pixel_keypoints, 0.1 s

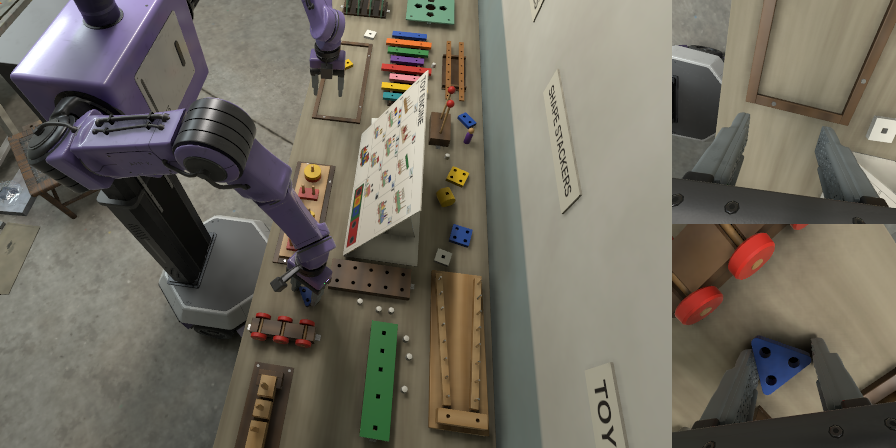R -73 166 981, -13 62 78, -79 -54 30, 50. L -23 -397 1194, -1 50 87, 100 7 -3, 62. Base. Camera 950, 1 -50 -87

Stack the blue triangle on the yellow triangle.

R473561500479610502461590498 L491247500 B500500500
